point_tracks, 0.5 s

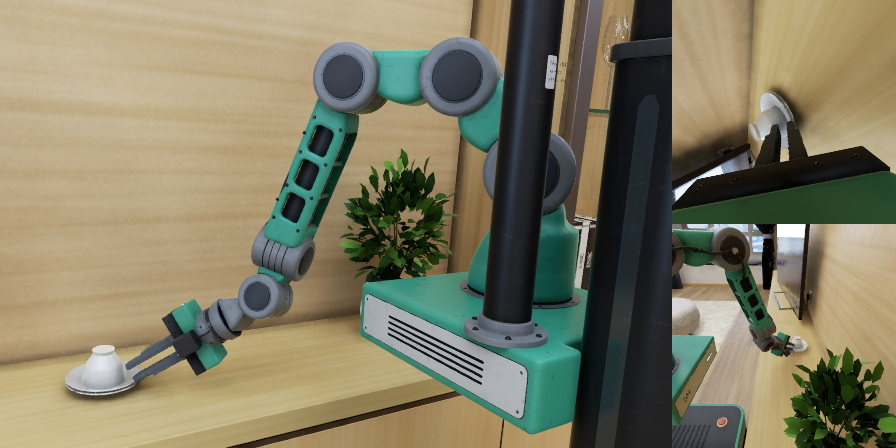R -336 246 1015, -85 49 18, 51 86 6, 13. Camera 481, 6 -98 -18
0: (194.8, 335.4, 0.993)
1: (132.5, 359.3, 1.014)
2: (142.7, 375.7, 1.016)

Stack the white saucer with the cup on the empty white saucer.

0: (209.1, 322.5, 0.985)
1: (139.8, 336.9, 1.005)
2: (162.6, 373.5, 1.009)
